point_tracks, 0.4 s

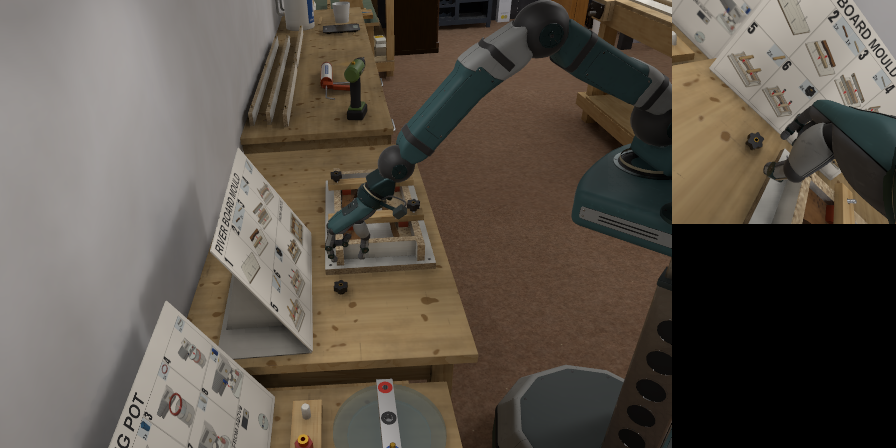R 26 70 1161, 7 83 55, -99 10 -3, 28, tips 15 17 124, 15 77 126, 6 43 74. Base. Camera 732, -7 -84 -54
0: (343.4, 208.7, 1.095)
1: (357.4, 253.4, 1.161)
2: (335.9, 255.7, 1.160)
3: (0.015, 0.017, 0.124)
4: (0.015, 0.077, 0.126)
5: (0.006, 0.043, 0.074)
base: (0.000, 0.000, 0.000)

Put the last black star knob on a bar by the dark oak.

0: (335.9, 225.2, 1.086)
1: (350.0, 269.4, 1.153)
2: (328.2, 272.0, 1.150)
